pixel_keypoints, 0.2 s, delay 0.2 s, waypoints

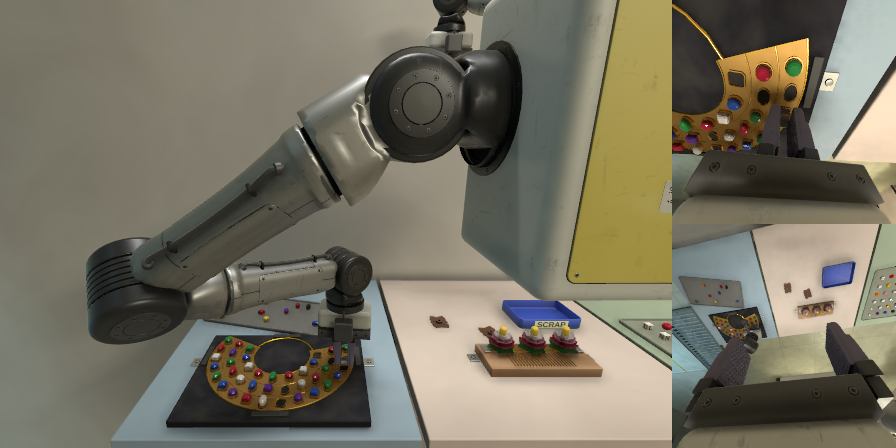R 254 -328 814, -1 97 25, 100 0 2, 94. L 16 249 668, -1 97 26, 100 3 -9, 13. Camera 456, 1 -97 -25

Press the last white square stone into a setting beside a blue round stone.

R612204500 L508611502513697503502695501
